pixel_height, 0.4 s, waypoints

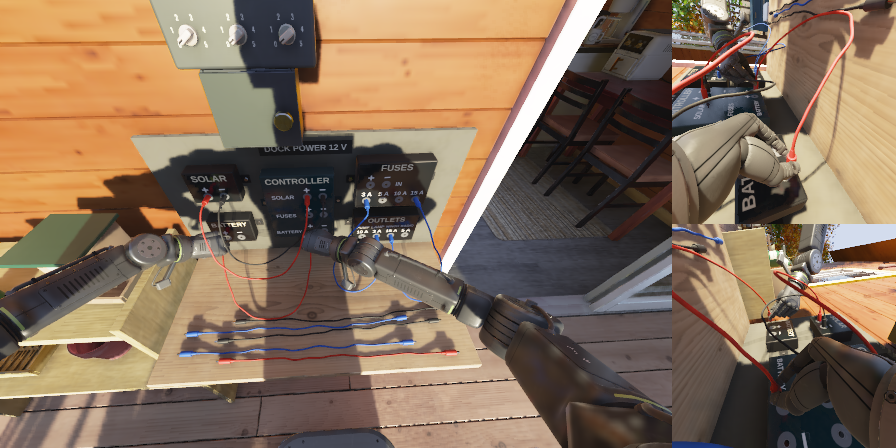R -76 532 443, -30 66 68, -91 -41 -1, 4, tips 10 24 104, 14 43 105, 6 38 52, -8 36 47, -18 35 43. L -318 545 438, -9 73 68, -99 -1 -12, 2, tips 16 -28 104, 13 -48 106, 6 -38 53, -9 -36 47, -18 -35 43. Base. Camera 654, 0 72 70, 100 0 0

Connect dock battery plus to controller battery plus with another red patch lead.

R310240122500496501496t504514496i503486494m500500500r500501499l501499500 L222246110501506500498t498490497i502510496m500500499r500500500l501501501 B500500500
